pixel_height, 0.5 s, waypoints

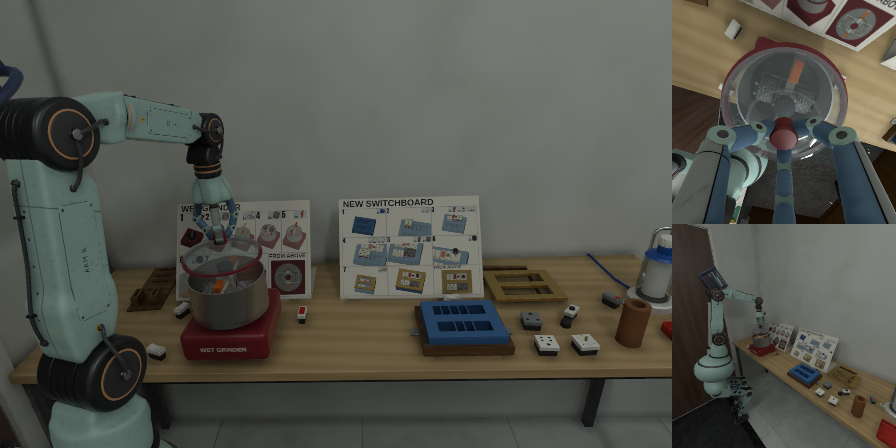R -303 421 914, -1 100 -2, 97 0 -24, 24, tips 0 -20 146, 17 10 146, -17 10 146. Base. Camera 724, -2 41 91, 100 5 0

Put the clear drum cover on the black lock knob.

R220245273490500497485t500524487i470484479m531482478 B500500500
